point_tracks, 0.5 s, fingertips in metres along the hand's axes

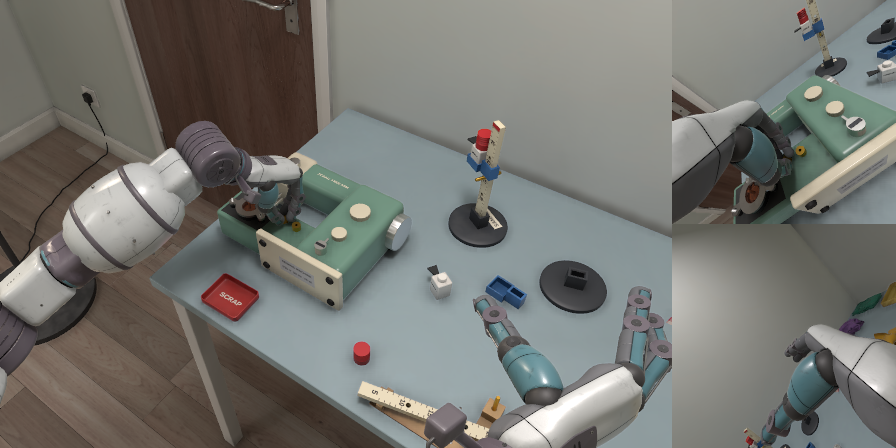R 220 83 577, 12 -61 78, 98 -4 -18, 119, tips 21 -14 152, 30 130 154, 6 130 155. L -104 -20 1174, 5 68 74, -67 57 -48, 2, tips 21 -46 151, 34 -66 154, 9 -71 155. Base. Camera 931, -2 -69 -72
0: (587.5, 414.5, 0.483)
1: (487.6, 309.0, 0.589)
2: (637.8, 307.4, 0.565)
3 thumb: (0.021, -0.014, 0.152)
4 index: (0.030, 0.130, 0.154)
5 middle: (0.006, 0.130, 0.155)
10: (274.9, 167.9, 1.085)
11: (278.4, 216.0, 1.169)
12: (286.3, 209.8, 1.179)
13 thumb: (0.021, -0.046, 0.151)
14 index: (0.034, -0.066, 0.154)
15 middle: (0.009, -0.071, 0.155)
base: (0.000, 0.000, 0.000)

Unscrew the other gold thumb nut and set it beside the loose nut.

0: (587.9, 414.4, 0.483)
1: (487.9, 309.0, 0.590)
2: (638.0, 307.5, 0.565)
10: (275.2, 169.7, 1.089)
11: (274.0, 221.2, 1.166)
12: (290.9, 208.0, 1.188)
13 thumb: (0.021, -0.035, 0.154)
14 index: (0.033, -0.082, 0.155)
15 middle: (0.009, -0.082, 0.154)
